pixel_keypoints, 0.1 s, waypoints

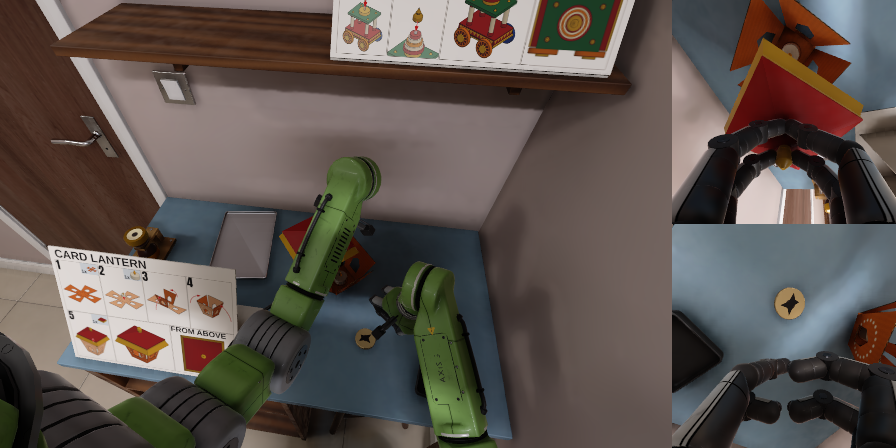R 133 221 761, -7 45 89, -64 -70 31, 0, tips 0 0 147, 18 11 108, -18 11 108, -18 -11 108. L -29 21 798, -24 39 89, -48 75 -46, 0, tips 18 6 143, 18 -4 144, -18 -13 146, -18 14 146. Base. Camera 1618, 0 -64 -77

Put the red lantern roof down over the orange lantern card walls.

R570623500t500500500i500500500m500500501r500500500 L519497484502532485506522486t500499500i500501499m500508497r500491497 B500500500
